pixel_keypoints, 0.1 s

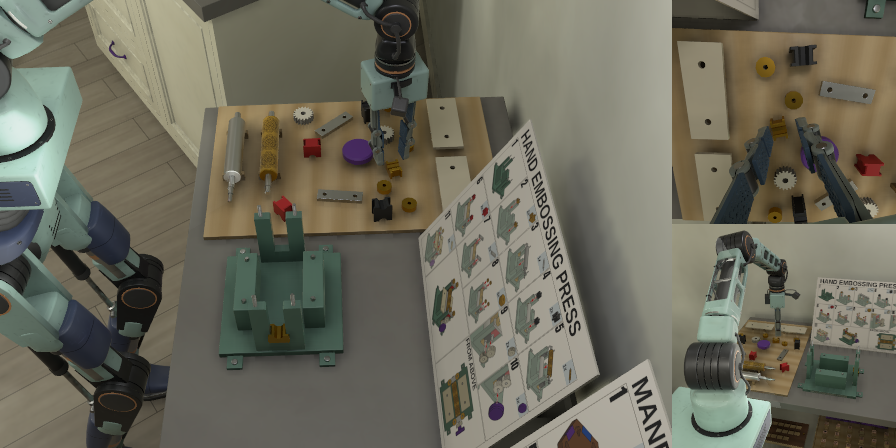R 96 -130 1382, 2 65 76, -95 25 -19, 34. Base. Camera 1046, -3 -65 -76

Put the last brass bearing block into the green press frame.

R560311515572385513544393514 B500500500
